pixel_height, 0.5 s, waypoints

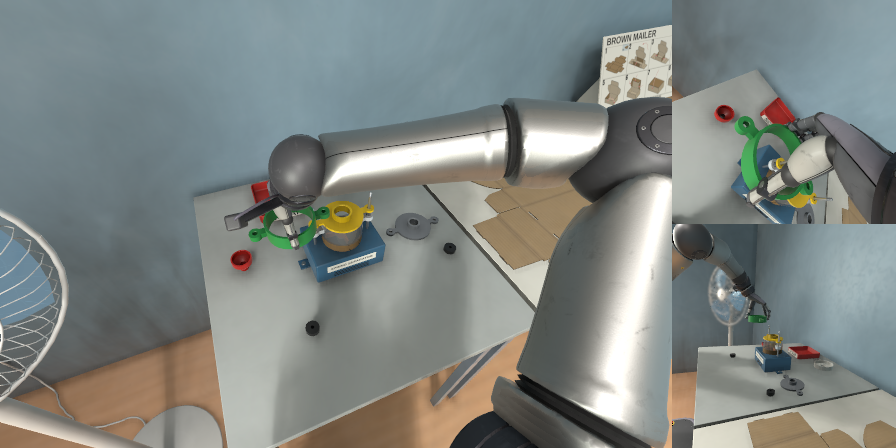R -84 388 359, 1 100 0, -37 0 93, 81, tips 12 -12 103, 19 87 105, 3 83 106, -11 82 102. Base. Head -22 48. Camera 581, 0 74 67, 100 0 0

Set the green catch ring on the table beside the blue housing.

R266277082500500501489t500528505i498488503m501491500r500498500 B500500500 E501500
